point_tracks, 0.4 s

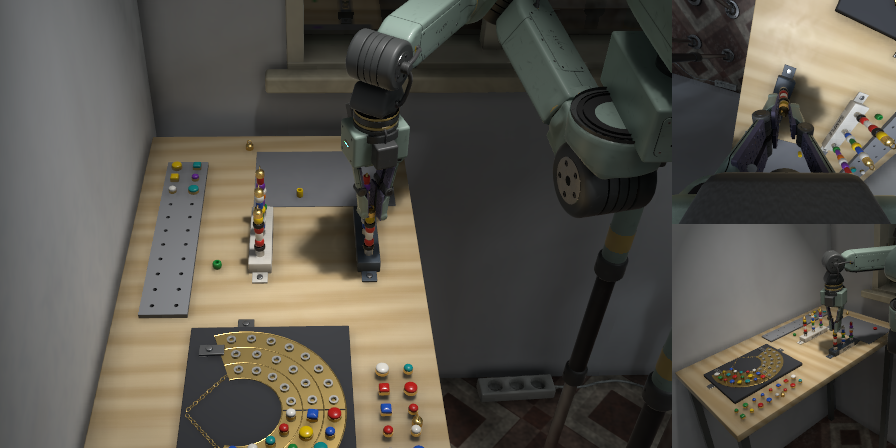R 52 -29 1281, -2 76 65, -94 21 -28, 11. Camera 1731, 2 -76 -65
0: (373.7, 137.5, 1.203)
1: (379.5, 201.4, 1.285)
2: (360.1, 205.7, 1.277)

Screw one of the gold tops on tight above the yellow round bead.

0: (373.7, 137.0, 1.202)
1: (376.1, 204.5, 1.278)
2: (363.5, 201.4, 1.283)
